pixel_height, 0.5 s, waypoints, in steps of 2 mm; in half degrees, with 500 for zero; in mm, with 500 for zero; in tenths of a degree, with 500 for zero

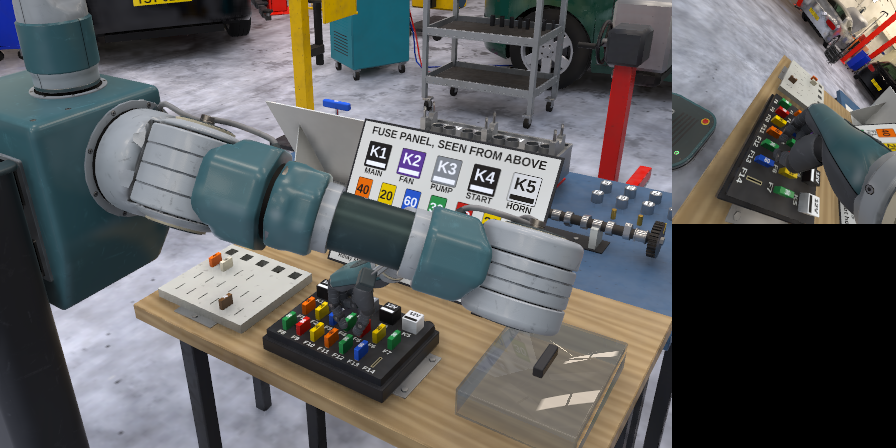R -3 666 911, -5 100 3, -79 -5 61, 4, tips 15 34 124, 16 61 125, 7 45 63, -10 43 56, -22 41 51. Base. Camera 1610, -2 47 88, 100 4 0

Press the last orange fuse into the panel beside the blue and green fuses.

R277274475498498497501t500498500i500501500m500499510r500497509l501498507 B500500500
